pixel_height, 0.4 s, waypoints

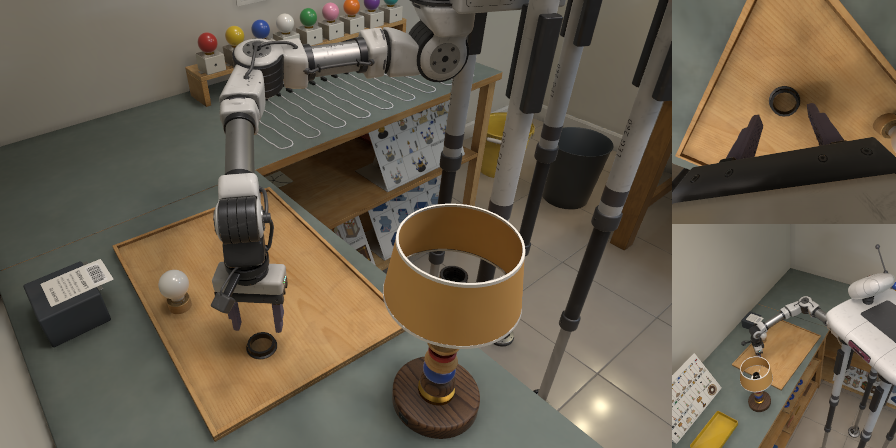R -153 688 610, 0 100 -1, -100 0 9, 63. Base. Camera 762, -2 61 79, 100 3 0

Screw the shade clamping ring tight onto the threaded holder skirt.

R260340026500500500500 B500500500
